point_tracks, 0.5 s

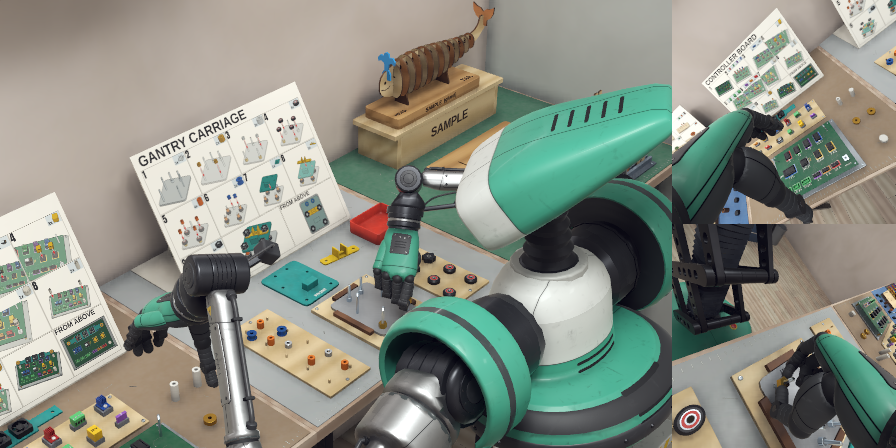R 125 144 2012, 1 84 54, -22 53 -82, 3, tips 18 33 107, 18 58 108, 7 44 68, -10 41 60, -22 40 54. L -205 181 1496, 1 85 53, 73 36 -58, 96, tips 15 12 123, 21 -106 124, 4 -106 125, -13 -107 122, -28 -104 102. Base. Camera 2065, -1 -85 -53
0: (405.7, 247.6, 1.948)
1: (405.4, 299.4, 2.022)
2: (403.4, 306.8, 2.003)
3: (0.018, 0.033, 0.107)
4: (0.018, 0.058, 0.108)
5: (0.007, 0.044, 0.068)
6: (-0.010, 0.041, 0.060)
7: (-0.022, 0.040, 0.054)
10: (173.5, 285.1, 1.432)
11: (210.4, 377.3, 1.463)
12: (153.8, 340.2, 1.530)
13: (0.015, 0.012, 0.123)
14: (0.021, -0.106, 0.124)
15: (0.004, -0.106, 0.125)
16: (-0.013, -0.107, 0.122)
17: (-0.028, -0.104, 0.102)
base: (0.000, 0.000, 0.000)

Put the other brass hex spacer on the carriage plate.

0: (405.5, 254.6, 1.956)
1: (405.3, 305.6, 2.030)
2: (403.0, 313.7, 2.010)
3: (0.018, 0.031, 0.107)
4: (0.018, 0.059, 0.108)
6: (-0.010, 0.041, 0.059)
7: (-0.021, 0.040, 0.054)
10: (173.3, 285.3, 1.432)
11: (210.2, 377.5, 1.462)
12: (153.6, 340.4, 1.530)
